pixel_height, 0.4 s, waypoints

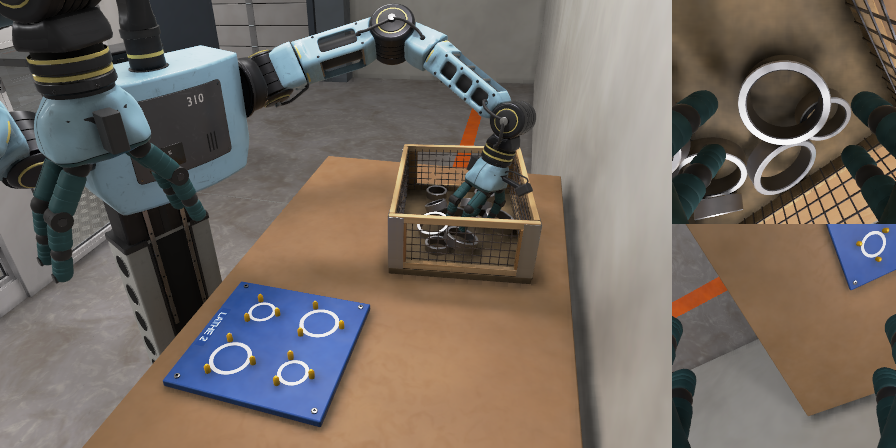R -213 237 400, 0 100 0, 71 0 70, 112, tips 19 -66 131, 19 66 131, -19 66 131, -19 -66 131. L 249 547 893, -29 96 -2, -74 -24 -62, 75, tips 19 46 131, 19 -45 131, -19 -46 131, -19 46 131. Base. Camera 633, -3 52 85, 100 6 0

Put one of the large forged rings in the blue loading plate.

R124228395500500500500t500500500i500500500m500500500r500500500 L461234046499499498499t500501499i500500500m500500500r500500500 B499500500
